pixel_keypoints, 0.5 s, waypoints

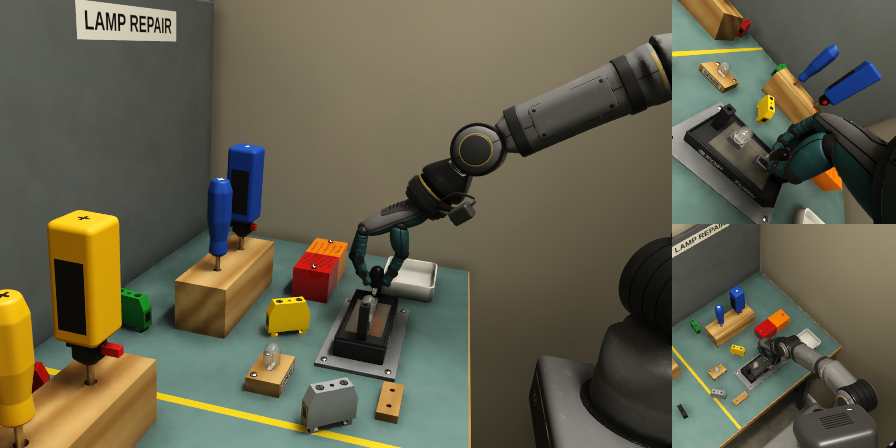R 55 72 767, -9 94 31, -97 -16 18, 12, tips 13 26 104, 20 50 105, 6 51 105. Base. Camera 385, 9 -94 -32

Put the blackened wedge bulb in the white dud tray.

R562393556566517552552515550t501514495i499492497m499492497 B500500500
